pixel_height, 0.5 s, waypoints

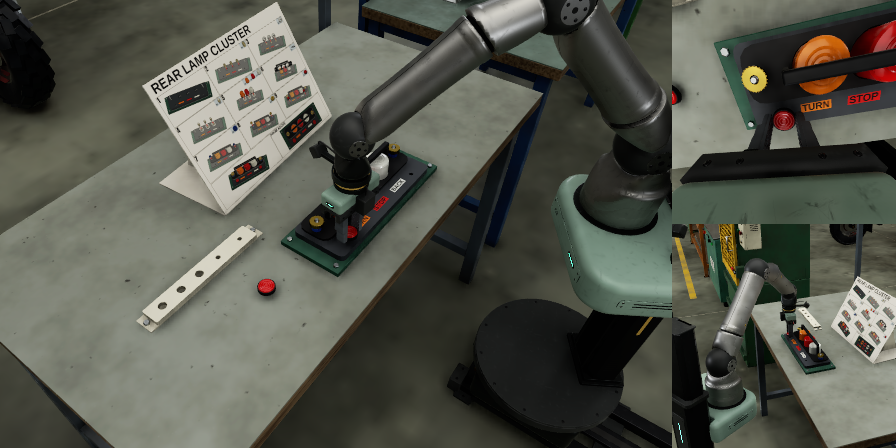R 30 757 704, 0 100 0, 67 0 75, 32. Base. Camera 810, 0 73 69, 100 -1 0

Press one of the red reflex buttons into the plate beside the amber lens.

R348233041500500500490 B500500500
